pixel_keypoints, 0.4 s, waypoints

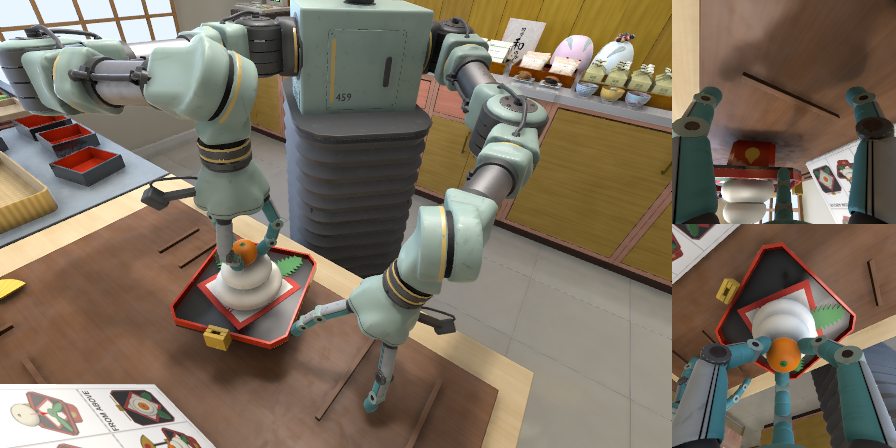R -139 40 496, -5 78 62, 10 -62 78, 34, tips 0 -24 146, 20 14 145, -23 10 145. L 19 182 497, -42 68 60, 37 73 -58, 142, tips 0 82 147, 71 -41 147, -69 -41 147. Base. Camera 515, 5 -77 -63

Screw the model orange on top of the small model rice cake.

R396441508407556520408530496t500526486i472477480m535487479 L549615499530760503490612497m497500500 B500500499
